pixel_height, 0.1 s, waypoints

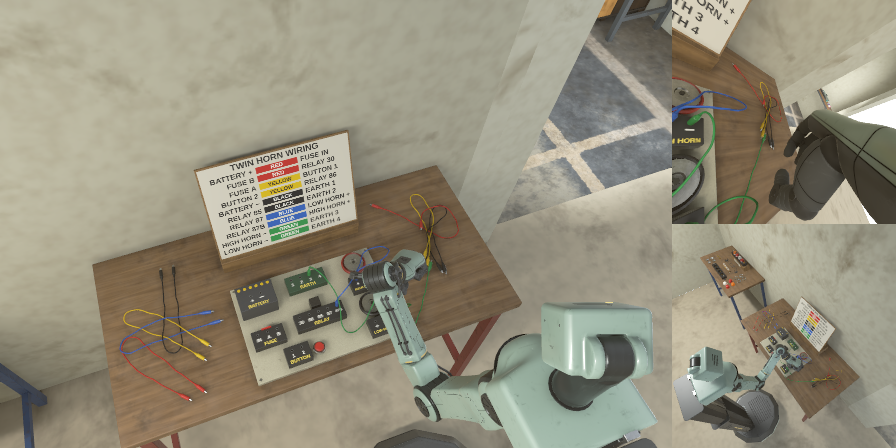R 257 1413 753, 33 94 -7, 44 -9 89, 11, tips 22 35 129, 24 78 130, 8 52 89, -14 48 80. Base. Camera 1574, 2 83 56, 100 -3 0

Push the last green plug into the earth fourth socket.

R422272147513533514499t500500500i500500500m499500501r500500500 B500500500
